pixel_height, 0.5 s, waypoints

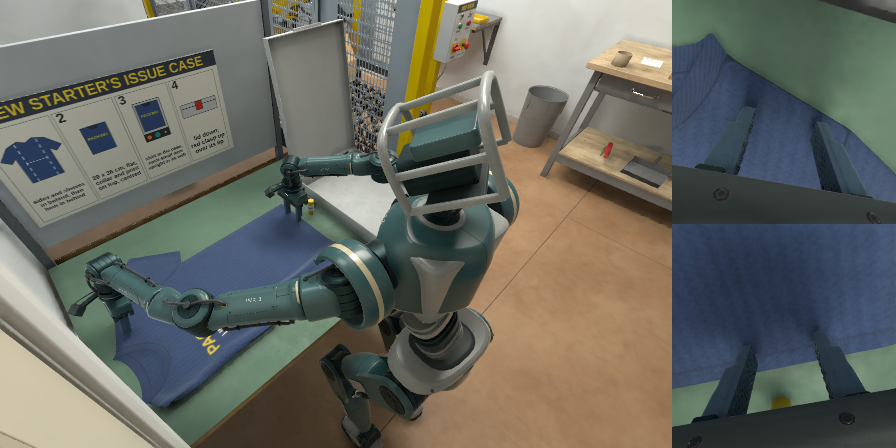R -139 881 937, -3 100 -3, -71 0 71, 50. L -570 881 497, -14 98 -13, -70 0 72, 50. Base. Camera 907, 1 70 71, 100 -2 0

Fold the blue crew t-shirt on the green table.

R292216015 L122323019 B500500500
